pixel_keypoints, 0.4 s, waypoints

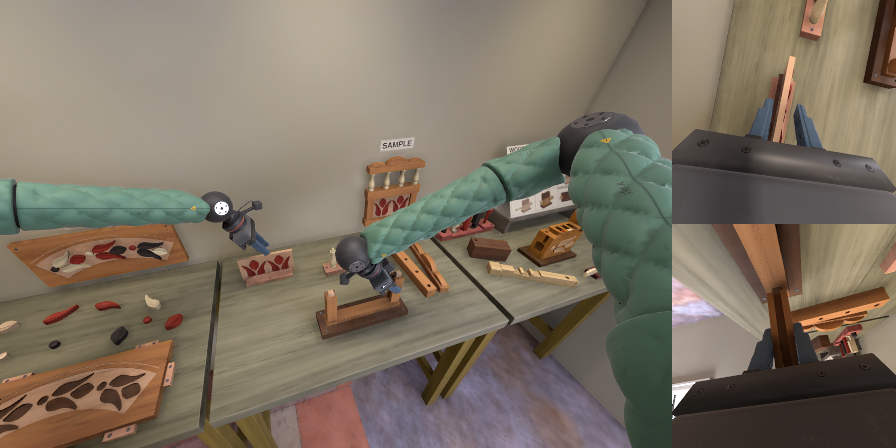R 169 179 717, 61 51 60, -28 -57 77, 27. L -237 80 814, 48 61 63, 29 57 -77, 30. Camera 682, 0 -81 -59

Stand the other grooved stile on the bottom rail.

R535568509557596523554589494 L403502500
